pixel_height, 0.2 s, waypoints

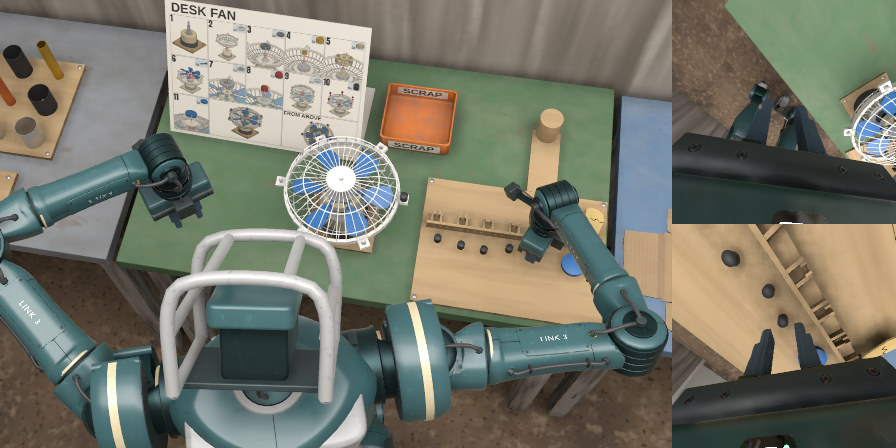R 334 1530 667, 0 100 -1, 56 0 83, 27. L -314 1346 663, -1 100 1, 88 0 47, 29. Base. Camera 1574, -3 90 43, 100 4 0

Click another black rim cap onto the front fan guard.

R533252030501500500500 L187215228
